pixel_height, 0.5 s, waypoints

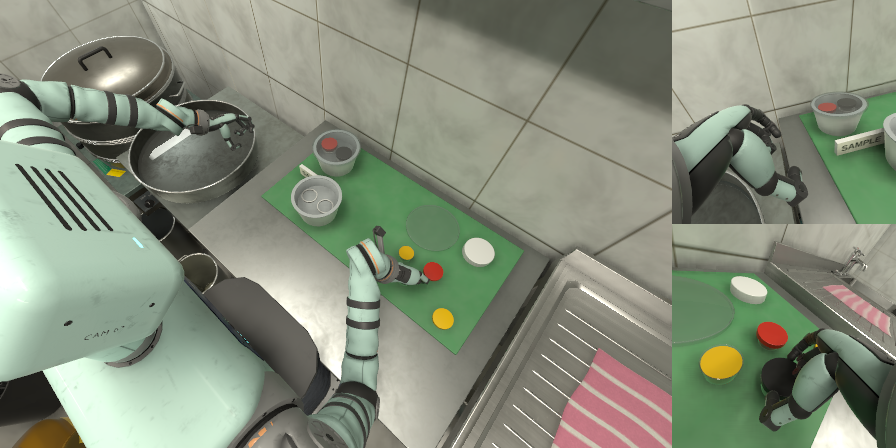R 163 770 279, 13 94 30, 92 0 -40, 31, tips 13 10 91, 13 69 92, 5 37 59. L -274 652 650, 56 80 -22, -52 14 -84, 29, tips 13 -11 91, 13 -68 92, 5 -37 63. Base. Camera 803, -2 87 49, 100 3 0

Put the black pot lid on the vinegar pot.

R405276027524500489498t500501500i500499500m500500501 L247139150499500501501t500500500i501500499m500500499 B500500500
